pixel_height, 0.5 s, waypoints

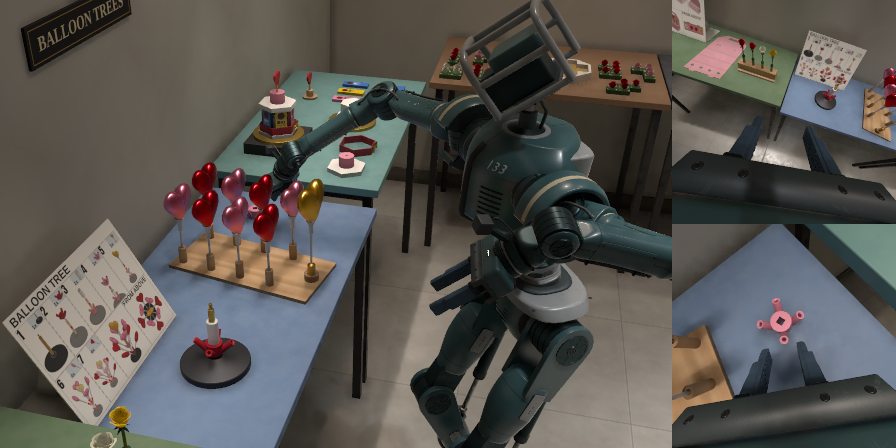R -193 1134 2060, -39 86 32, 64 0 77, 36. L 169 733 1021, -78 62 10, 13 0 99, 55. Base. Camera 1217, 0 51 86, 100 -1 0

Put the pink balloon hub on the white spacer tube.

R262209035 L438294483 B500500500
